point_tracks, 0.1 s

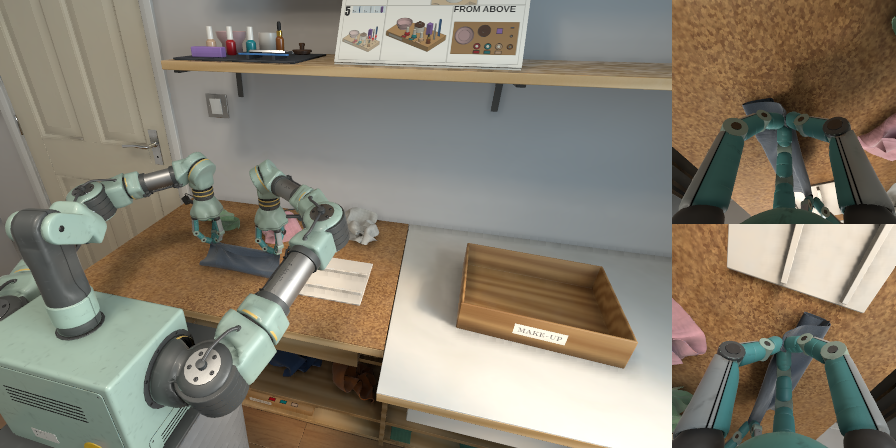R -185 78 1115, 1 86 51, -47 45 -76, 2, tips 0 -10 144, 8 4 143, -7 4 143. L -388 48 1166, 0 86 51, 3 -51 86, 2, tips 0 10 144, 7 -4 143, -8 -4 143. Base. Camera 666, 1 -88 -47
0: (269.8, 214.1, 1.055)
1: (275.7, 247.2, 1.124)
2: (271.3, 250.9, 1.107)
3: (0.000, -0.010, 0.144)
4: (0.008, 0.004, 0.143)
5: (-0.007, 0.004, 0.143)
10: (204.8, 204.5, 1.105)
11: (212.9, 236.4, 1.176)
12: (210.6, 240.3, 1.157)
13: (0.000, 0.010, 0.144)
14: (0.007, -0.004, 0.143)
15: (-0.008, -0.004, 0.143)
base: (0.000, 0.000, 0.000)

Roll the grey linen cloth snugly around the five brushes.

0: (271.2, 215.4, 1.066)
1: (276.6, 248.4, 1.133)
2: (272.7, 251.7, 1.118)
3: (0.000, -0.001, 0.139)
4: (-0.003, -0.002, 0.136)
5: (0.004, -0.002, 0.136)
10: (206.9, 205.7, 1.117)
11: (214.4, 237.7, 1.186)
12: (212.4, 241.1, 1.168)
13: (0.000, 0.001, 0.139)
14: (-0.005, 0.003, 0.136)
15: (0.005, 0.003, 0.135)
